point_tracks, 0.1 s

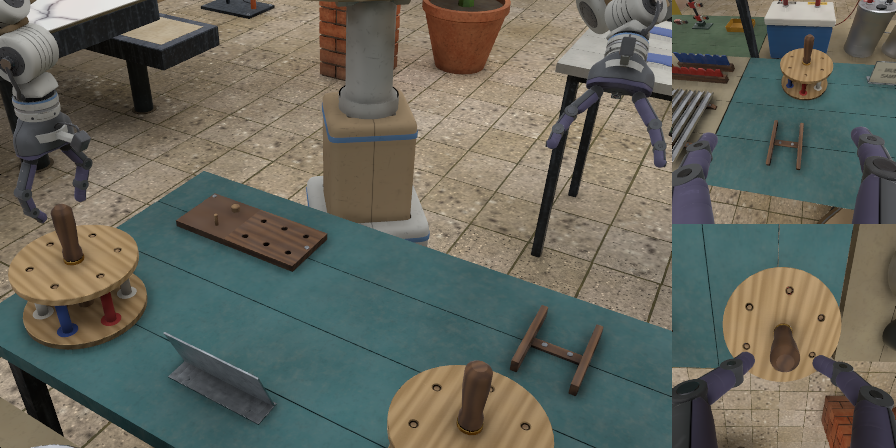R -421 -31 1043, -2 84 54, -52 46 -72, 56, tips 0 -37 146, 0 36 146. L 390 -109 986, -29 92 -25, -93 -21 31, 126, tips 0 74 146, 0 -74 147. Base. Camera 776, 0 -82 -57
0: (42.3, 130.8, 0.978)
1: (78.9, 191.8, 1.071)
2: (38.5, 213.6, 1.015)
3: (0.000, -0.037, 0.146)
4: (0.000, 0.036, 0.146)
10: (620.3, 75.6, 1.017)
11: (552.9, 138.8, 1.009)
12: (658.9, 156.8, 0.964)
13: (0.000, 0.074, 0.146)
14: (0.000, -0.074, 0.147)
base: (0.000, 0.000, 0.000)

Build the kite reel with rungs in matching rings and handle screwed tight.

0: (51.2, 112.1, 0.984)
1: (85.2, 175.0, 1.076)
2: (46.8, 195.7, 1.018)
4: (0.000, 0.037, 0.146)
10: (620.2, 75.9, 1.017)
11: (552.8, 139.0, 1.009)
12: (658.8, 157.1, 0.964)
13: (0.000, 0.075, 0.146)
